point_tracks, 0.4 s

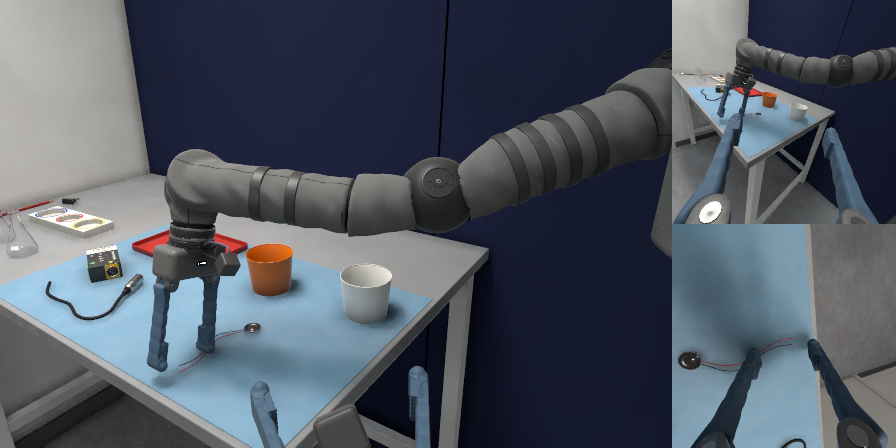R -229 188 740, -13 98 16, -54 6 -84, 74. L 4 151 435, -11 -28 95, 99 -7 9, 124. Camera 464, -1 -93 -36
0: (188.3, 271.3, 0.721)
1: (205.8, 340.5, 0.779)
2: (155.4, 357.9, 0.701)
10: (362.0, 508.2, 0.321)
11: (420.1, 386.4, 0.442)
12: (257.5, 402.7, 0.428)

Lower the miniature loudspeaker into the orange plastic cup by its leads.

0: (186.5, 269.1, 0.716)
1: (203.8, 339.3, 0.773)
2: (152.7, 356.3, 0.694)
10: (361.3, 508.1, 0.321)
11: (419.5, 386.4, 0.442)
12: (257.0, 402.8, 0.429)
